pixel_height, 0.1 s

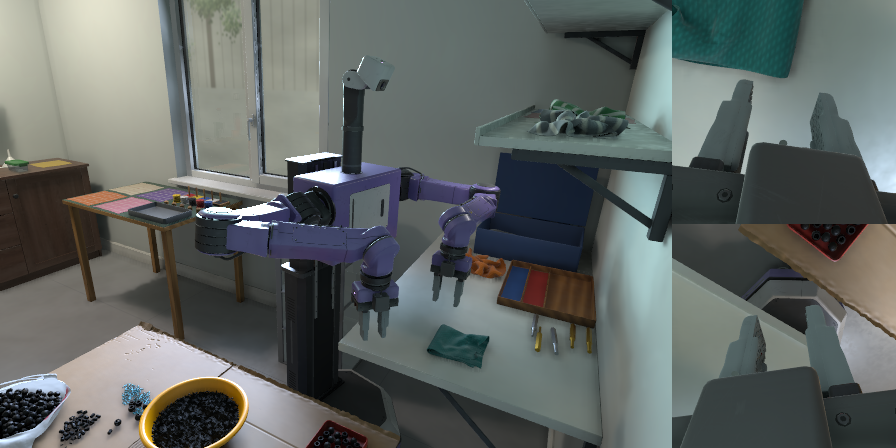R 95 539 801, 0 100 0, -96 0 -27, 33. L 309 548 975, -5 100 -7, -87 0 50, 46. Base. Camera 651, 1 33 94, 100 -2 0

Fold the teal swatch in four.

R372331111 L443311074492500500500 B500500500
